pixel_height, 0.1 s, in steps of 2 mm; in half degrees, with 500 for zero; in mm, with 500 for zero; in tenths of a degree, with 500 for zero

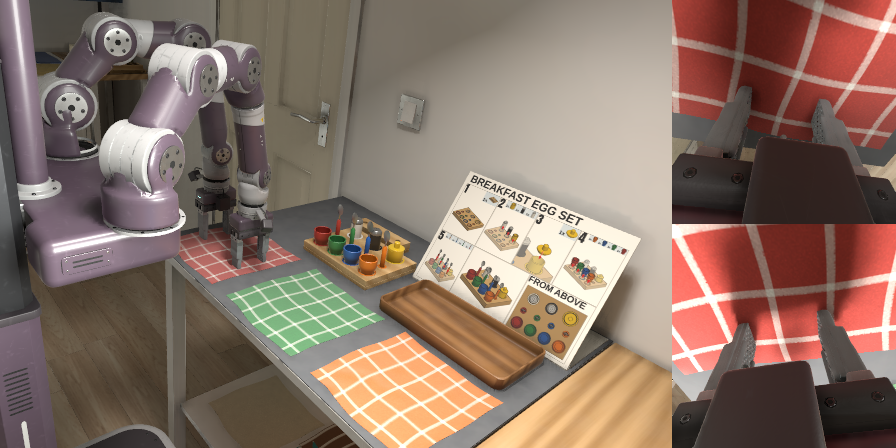R -140 660 1186, 0 100 0, 76 0 65, 61. L -250 659 1316, 0 100 0, -75 0 -66, 60. Base. Camera 1474, 5 42 91, 99 -11 0

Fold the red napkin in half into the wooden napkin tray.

R248259405500500500497 L214231406 B500500500
